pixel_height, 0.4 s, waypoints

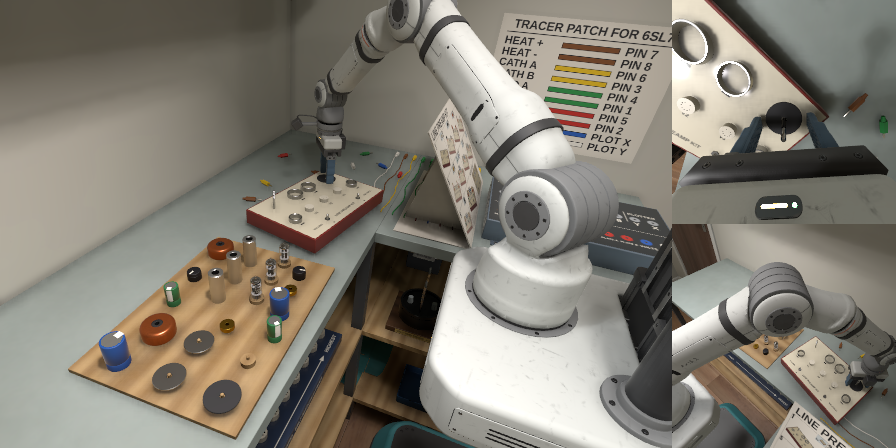R 3 475 1045, 0 100 -1, -24 1 97, 64. Base. Camera 537, 3 52 85, 100 -6 0

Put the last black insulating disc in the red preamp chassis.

R327158110500500500500 B500500500
